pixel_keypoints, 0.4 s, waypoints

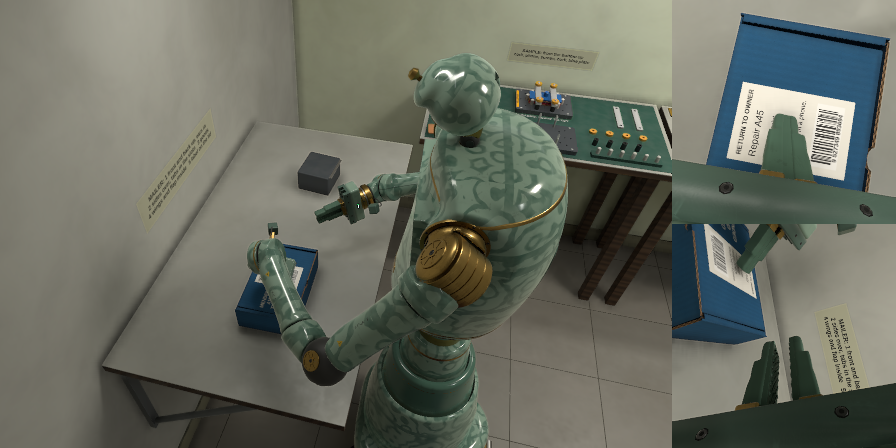R -43 -22 1413, -91 39 -15, -20 -72 -66, 12. L -160 124 1356, -1 24 97, 96 26 -5, 0. Base. Camera 1145, 1 -70 -71

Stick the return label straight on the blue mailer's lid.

R522462500485493500482481500 L435557501443570501436567501 B500500500
